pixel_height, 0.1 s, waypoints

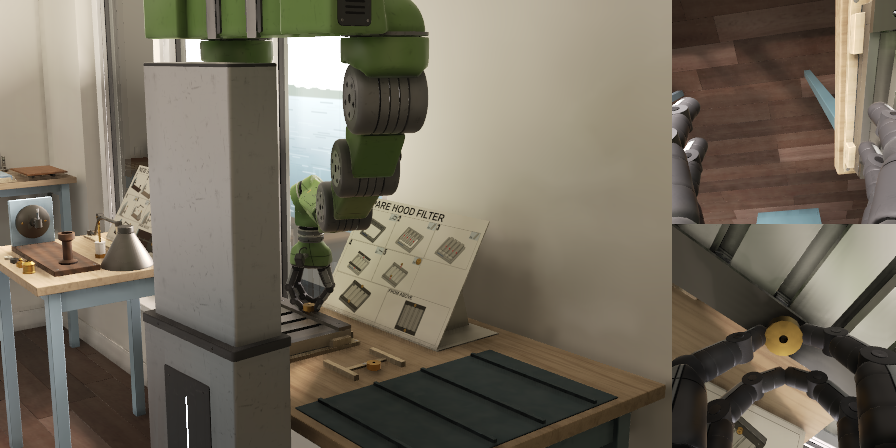R -59 570 1889, 0 100 0, -96 0 27, 21, tips 18 -18 145, 18 18 145, -18 6 141, -18 -5 141. L -277 477 2026, 0 100 0, 47 0 -88, 126, tips 18 74 147, 18 -74 147, -18 -74 147, -18 74 147. Base. Camera 626, 0 20 98, 100 0 0

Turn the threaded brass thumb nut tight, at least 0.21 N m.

R314302057501559499486t500520490i500470485m500485491r500515491 L222250148500499500500 B501500499
